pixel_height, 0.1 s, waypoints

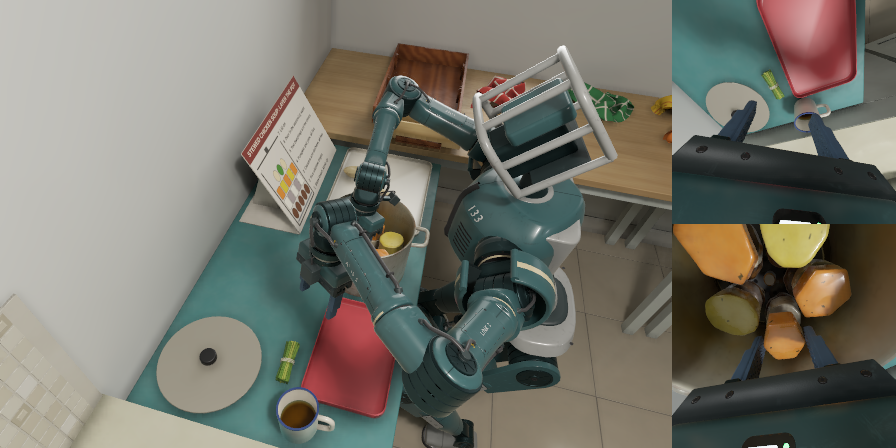R 68 856 734, -13 98 -12, 64 -1 -77, 55. L -15 748 503, -13 98 -12, 63 -1 -77, 74. Base. Camera 985, 2 73 69, 100 -3 0

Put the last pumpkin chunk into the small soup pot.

R352247119499502500495 L317297236500500500500 B500500500
